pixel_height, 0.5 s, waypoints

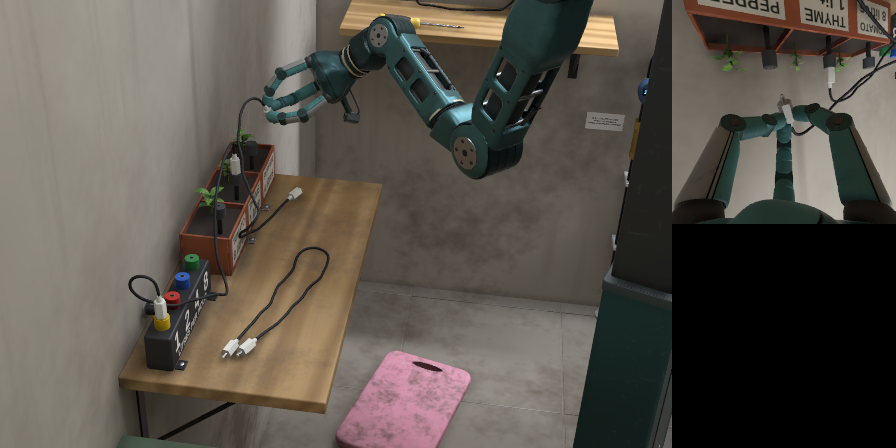R -101 768 1608, -88 39 -26, 0 -55 -84, 5, tips 0 -6 147, 17 10 153, -6 3 149. Base. Camera 955, 1 53 85, 100 -2 0

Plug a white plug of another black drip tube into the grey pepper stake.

R255109176481517532512t500514491i465480473m525486478 B500500500
